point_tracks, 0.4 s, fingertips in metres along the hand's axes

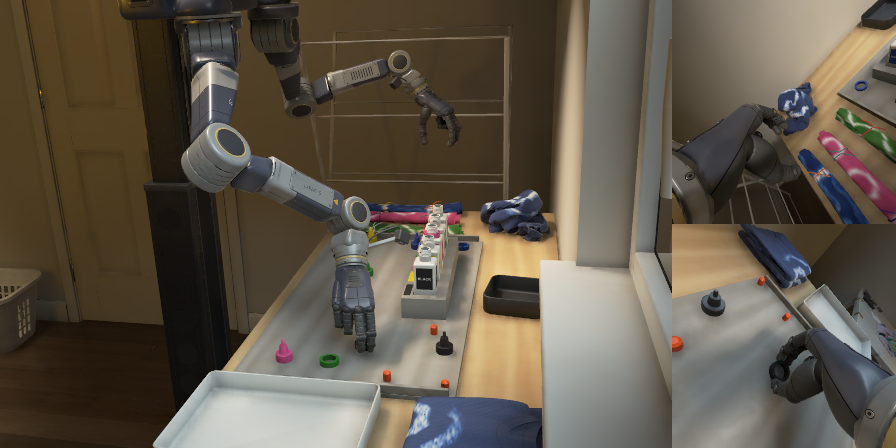R 53 217 1392, 6 95 32, 4 32 -95, 29, tips 15 24 124, 24 68 125, 6 68 125, -10 40 64, -21 39 57. L 282 -230 2051, 5 95 31, -88 -10 46, 60, tips 15 -9 124, 24 -84 125, 7 -84 125, -10 -40 66, -22 -39 60. Base. Camera 674, -5 -95 -32
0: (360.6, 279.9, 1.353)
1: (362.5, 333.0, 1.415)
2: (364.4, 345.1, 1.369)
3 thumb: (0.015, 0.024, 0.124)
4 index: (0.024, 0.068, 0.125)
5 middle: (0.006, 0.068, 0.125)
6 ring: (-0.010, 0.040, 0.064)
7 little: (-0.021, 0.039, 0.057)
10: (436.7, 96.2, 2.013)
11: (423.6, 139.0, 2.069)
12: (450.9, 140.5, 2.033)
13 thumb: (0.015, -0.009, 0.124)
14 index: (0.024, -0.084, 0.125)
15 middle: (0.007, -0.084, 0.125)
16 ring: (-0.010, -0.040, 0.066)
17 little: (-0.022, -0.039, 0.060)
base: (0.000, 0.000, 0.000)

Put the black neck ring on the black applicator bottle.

0: (371.7, 238.5, 1.356)
1: (372.1, 295.0, 1.410)
2: (376.2, 302.2, 1.378)
3 thumb: (0.016, 0.036, 0.122)
4 index: (0.023, 0.061, 0.124)
5 middle: (0.006, 0.061, 0.123)
6 ring: (-0.010, 0.040, 0.059)
7 little: (-0.021, 0.040, 0.054)
10: (436.7, 96.0, 2.013)
11: (423.5, 138.9, 2.069)
12: (451.0, 140.3, 2.032)
17 little: (-0.021, -0.039, 0.060)
